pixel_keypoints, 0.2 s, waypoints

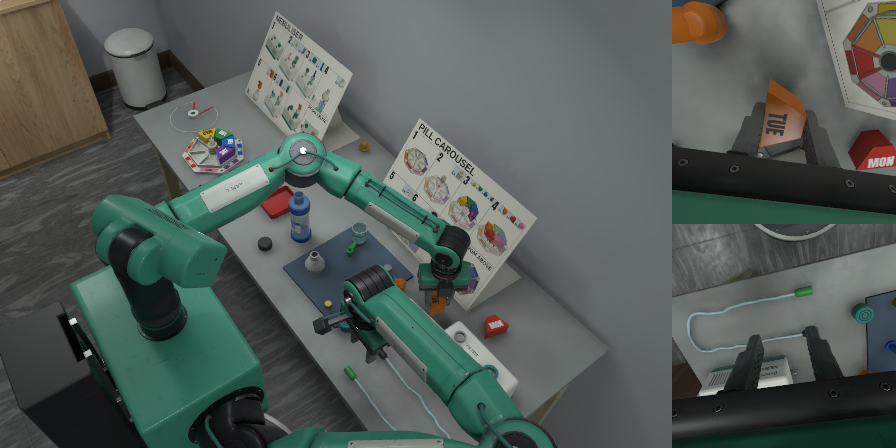R 55 249 1162, -2 64 76, -54 -65 54, 43. L 247 184 1397, 0 65 76, 100 0 0, 37. Base. Camera 1239, 1 -65 -76

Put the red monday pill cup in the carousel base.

R552647501564710502532675501 L599539481603586482582586482 B500500500
